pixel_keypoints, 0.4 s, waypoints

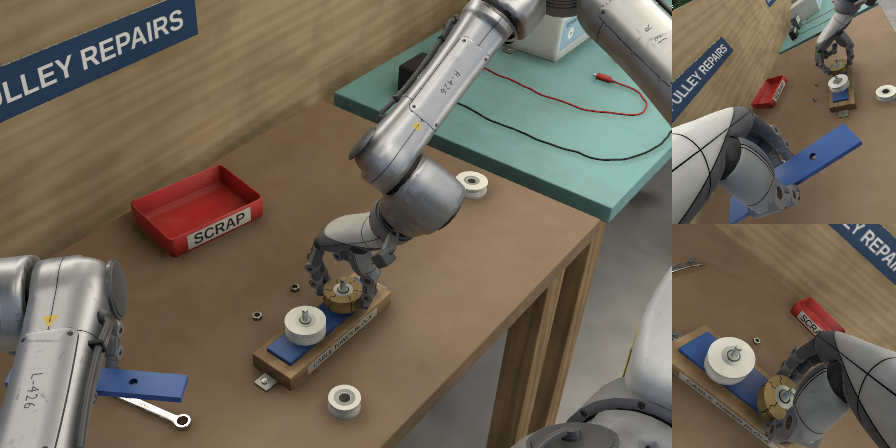R 10 95 1189, -1 79 62, -82 -36 45, 48, tips 13 18 134, 26 82 136, 7 82 136, -11 43 72. L -255 163 897, -1 79 61, -8 61 -79, 27, tips 15 -29 134, 26 -73 135, 7 -73 135, -11 -47 60. Base. Camera 861, 1 -79 -61

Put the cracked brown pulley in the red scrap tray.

R508494496521605499492583493t501512498i499493499m500491497r500500495 L240603500256744506266709493t501486497i499506498m500506497r500500500 B500500500
